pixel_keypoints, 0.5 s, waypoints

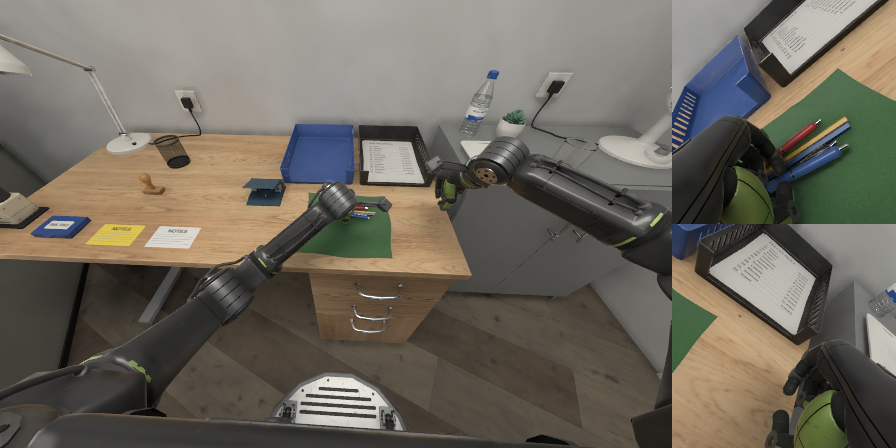R 280 -58 610, -1 67 74, 8 -74 67, 7, tips 18 31 107, 18 63 108, 6 44 74, -10 40 66, -22 39 59. L 32 -22 686, 2 57 82, -9 82 -56, 0, tips 17 -36 106, 19 -56 108, 6 -45 65, -10 -41 58, -21 -41 52. Base. Camera 1230, 0 -67 -74

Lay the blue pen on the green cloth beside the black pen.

R619410500602472500600462500t500500500i500500500m500500500r500500500l500500500 L510447502509492502510484502t500497499i500502499m500500500r500500501l500501500
